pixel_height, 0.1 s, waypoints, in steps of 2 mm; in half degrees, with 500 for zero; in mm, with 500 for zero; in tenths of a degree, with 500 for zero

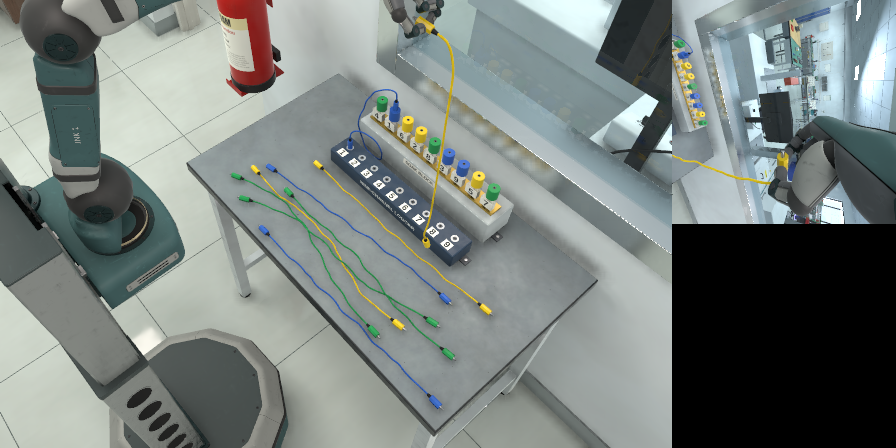R 136 590 758, 49 78 -38, 62 -1 79, 3, tips 18 33 106, 19 58 108, 7 45 63. Base. Camera 2125, -1 82 57, 100 1 0

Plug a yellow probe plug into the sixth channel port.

R429030767500499500497t500503499i500496498m500500500 B501500500
